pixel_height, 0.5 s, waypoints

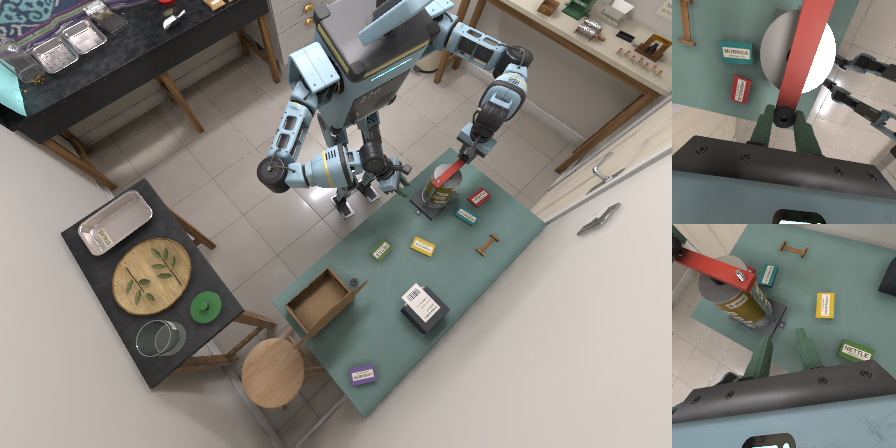R 224 947 505, 63 77 -12, -19 1 -98, 34. L 444 929 621, 0 100 -1, -69 0 72, 28. Base. Camera 1168, -2 93 37, 100 2 0

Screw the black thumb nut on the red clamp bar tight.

R404188221 L464157238500585500489 B500500500
